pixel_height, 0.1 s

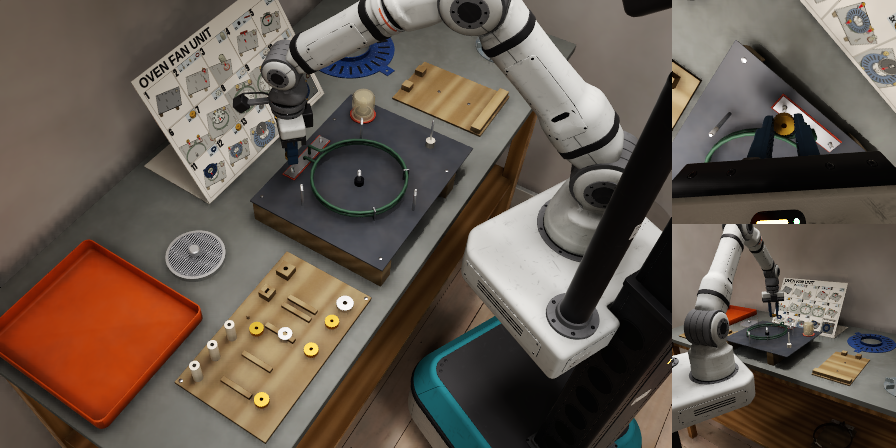R -89 1044 995, 0 100 0, -21 0 98, 23. Base. Camera 1170, 0 79 61, 100 0 0

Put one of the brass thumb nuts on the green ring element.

R291156112500500500490 B500500500
